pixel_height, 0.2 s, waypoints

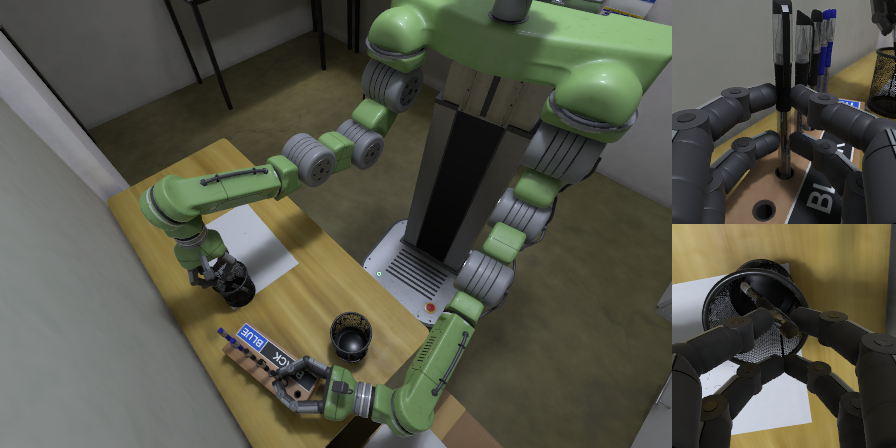R -307 669 340, -4 100 -3, -85 -5 -52, 10, tips 18 -14 146, 18 12 146, -18 6 146, -18 -7 146. L -138 713 120, -98 0 21, 21 3 98, 5, tips 18 10 145, 18 -11 146, -18 -9 146, -18 11 146. Base. Camera 805, -3 82 58, 100 4 0

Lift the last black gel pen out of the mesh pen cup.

R220267146500500500490t500503499i500496499m500497499r500505498 L282379086500500500495t500501500i500499500m500499500r500501500 B500500500
